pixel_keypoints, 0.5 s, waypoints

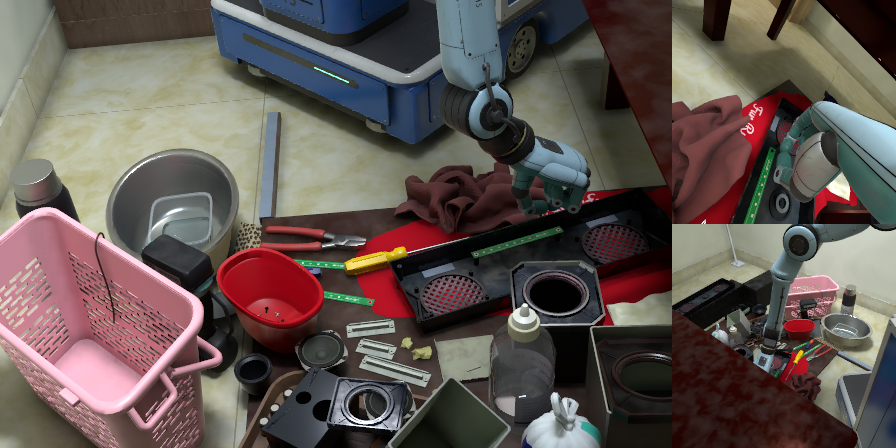R 321 -16 1381, 9 77 64, 97 -21 12, 0, tips 21 46 127, 23 63 129, 8 53 77, -12 50 69, -26 48 62. Camera 1002, -10 -75 -65

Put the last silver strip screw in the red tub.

R586389462573501453587505448t501502499i500497498m500500500r500499501l500500500
